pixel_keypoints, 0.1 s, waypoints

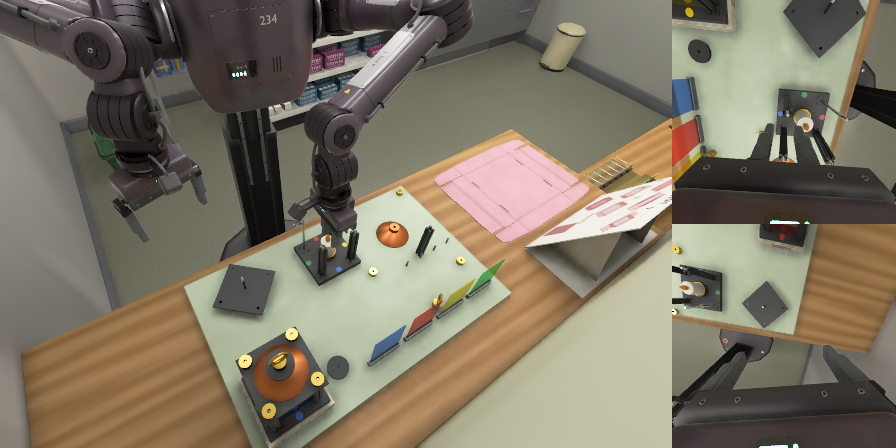R -295 -16 627, -5 62 78, -66 56 -50, 110. L -12 28 788, -5 62 78, -55 -67 50, 28. Base. Camera 818, 6 -62 -78

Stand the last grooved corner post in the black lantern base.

R314411500369457501305516501 L521451508509491510523516507 B500500500
